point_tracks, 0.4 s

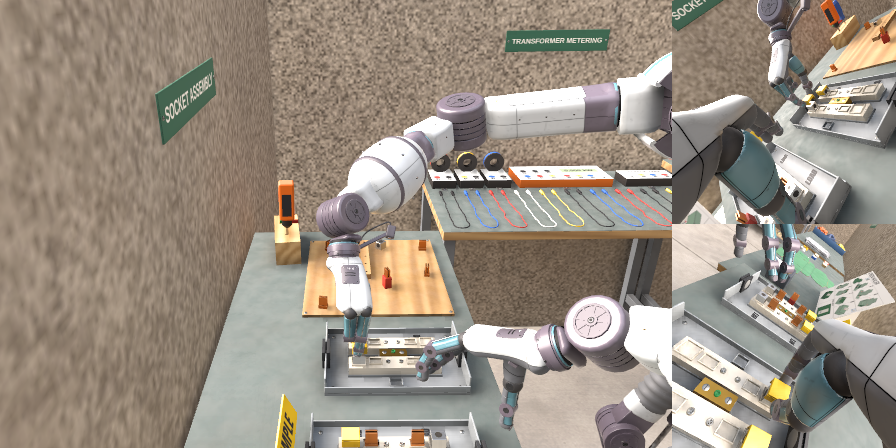R 41 233 1100, 1 91 41, 3 41 -91, 10, tips 22 36 153, 23 79 155, 9 55 79. L 212 273 900, -30 84 45, 80 47 -36, 119, tips 22 14 152, 30 -130 154, 6 -130 154. Base. Camera 1592, -1 -91 -41
0: (355.8, 288.2, 1.051)
1: (355.1, 335.9, 1.114)
2: (356.1, 345.2, 1.086)
3: (0.022, 0.036, 0.153)
4: (0.023, 0.079, 0.155)
5: (0.009, 0.055, 0.079)
10: (497.7, 335.8, 0.846)
11: (505.2, 417.3, 0.875)
12: (428.8, 367.2, 0.924)
13: (0.022, 0.014, 0.152)
14: (0.030, -0.130, 0.154)
15: (0.006, -0.130, 0.154)
base: (0.000, 0.000, 0.000)

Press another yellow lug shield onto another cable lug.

0: (355.3, 289.2, 1.051)
1: (355.2, 338.7, 1.109)
2: (355.8, 344.8, 1.091)
3: (0.023, 0.049, 0.150)
4: (0.025, 0.065, 0.151)
10: (497.7, 335.9, 0.846)
11: (505.2, 417.3, 0.875)
12: (428.8, 367.3, 0.924)
